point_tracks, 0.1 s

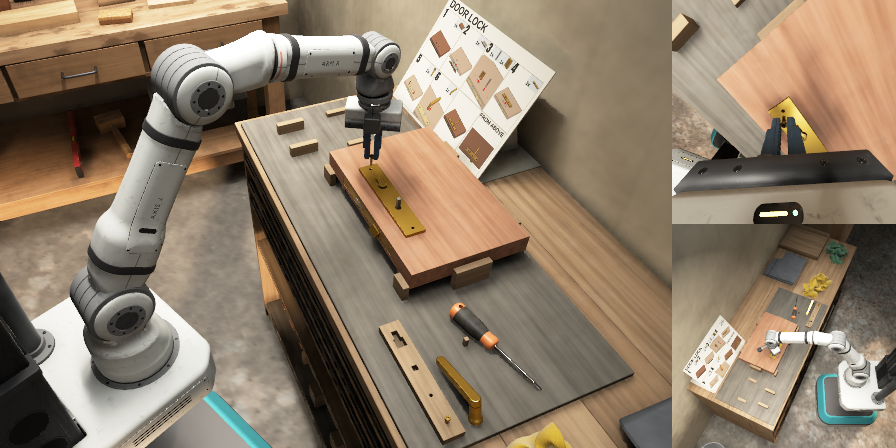R 76 -151 1220, 0 72 70, 99 9 -10, 8. Camera 886, 0 -71 -70
0: (373.3, 102.6, 1.137)
1: (364.2, 150.9, 1.222)
2: (377.4, 152.0, 1.219)

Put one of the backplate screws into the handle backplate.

0: (372.1, 104.6, 1.146)
1: (365.1, 152.5, 1.231)
2: (374.5, 153.2, 1.229)
